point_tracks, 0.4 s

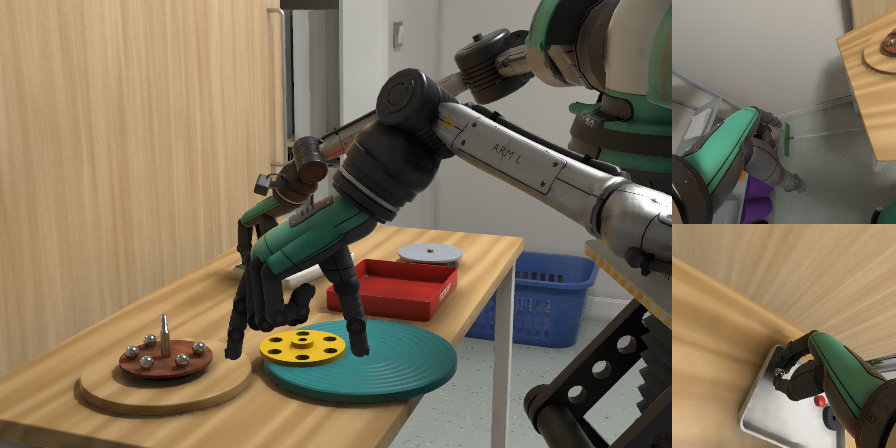R -131 73 1615, 3 97 24, -81 -12 57, 11, tips 15 33 124, 24 60 125, 7 58 125, -10 42 59, -21 41 53. L -34 101 781, 1 97 25, 100 -2 5, 64, tips 15 7 124, 15 -100 125, 6 -44 74, -10 -40 66, -21 -39 60. Base. Camera 1292, -1 -97 -25
0: (256.9, 197.9, 1.586)
1: (267.0, 266.1, 1.606)
2: (253.3, 263.4, 1.624)
3: (0.015, 0.033, 0.124)
4: (0.024, 0.060, 0.125)
5: (0.007, 0.058, 0.125)
6: (-0.010, 0.042, 0.059)
7: (-0.021, 0.041, 0.053)
10: (292.9, 204.5, 0.751)
11: (344.8, 341.2, 0.783)
12: (245.9, 343.7, 0.779)
13: (0.015, 0.007, 0.124)
14: (0.015, -0.100, 0.125)
15: (0.006, -0.044, 0.074)
16: (-0.010, -0.040, 0.066)
17: (-0.021, -0.039, 0.060)
base: (0.000, 0.000, 0.000)

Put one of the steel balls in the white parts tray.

0: (257.2, 200.6, 1.586)
1: (267.9, 268.8, 1.606)
2: (253.0, 265.9, 1.626)
3: (0.015, 0.032, 0.124)
4: (0.024, 0.061, 0.125)
5: (0.007, 0.060, 0.126)
6: (-0.010, 0.042, 0.058)
10: (293.3, 204.4, 0.751)
11: (345.1, 341.1, 0.783)
12: (246.1, 343.6, 0.779)
13: (0.016, 0.007, 0.124)
14: (0.015, -0.101, 0.125)
15: (0.006, -0.044, 0.073)
16: (-0.010, -0.041, 0.066)
17: (-0.021, -0.039, 0.059)
